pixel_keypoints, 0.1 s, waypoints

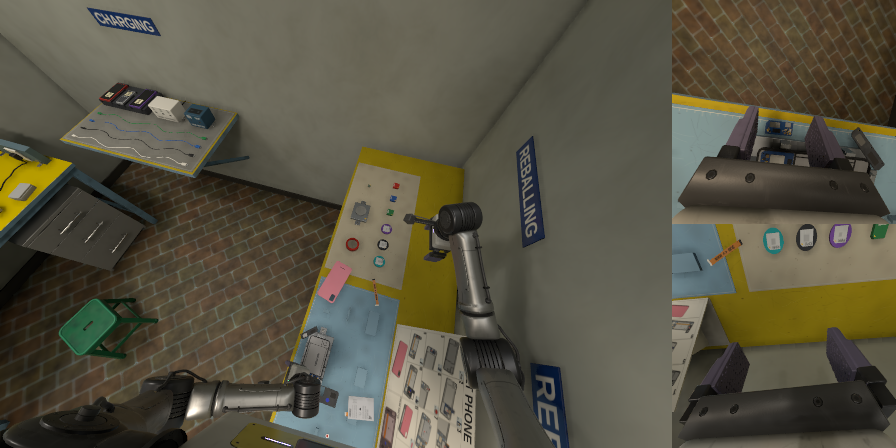R 300 59 705, -1 43 90, 19 -89 42, 94. L -160 503 742, -47 26 84, 29 -86 42, 58. Base. Camera 1799, 0 -44 -90

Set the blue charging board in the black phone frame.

L463739543453708528448737541 B501500500
